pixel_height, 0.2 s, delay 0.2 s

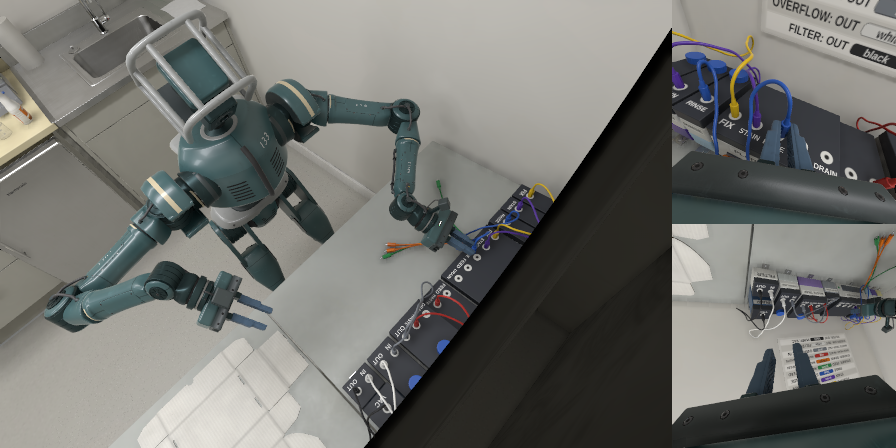R -291 718 256, 79 58 -22, 27 -1 96, 25. L 191 899 474, 79 42 -45, -50 0 -87, 11. Base. Camera 1039, -16 82 54, 98 19 0

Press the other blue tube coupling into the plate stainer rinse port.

R262317321 L475250130500500500490
